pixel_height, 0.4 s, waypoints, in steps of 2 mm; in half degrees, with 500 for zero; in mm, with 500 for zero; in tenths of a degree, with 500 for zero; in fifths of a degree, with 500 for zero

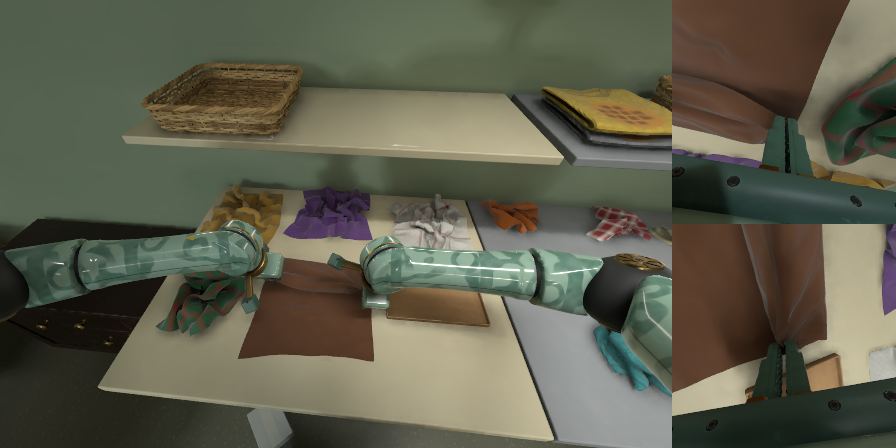R 74 545 321, -4 94 35, 8 -34 94, 6. L -162 542 352, 4 94 34, -100 1 9, 2. Base. Head 6 46. Camera 1407, 0 72 70, 100 0 0

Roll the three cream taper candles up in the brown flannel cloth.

R366291423496500500501 L269279425497500501501
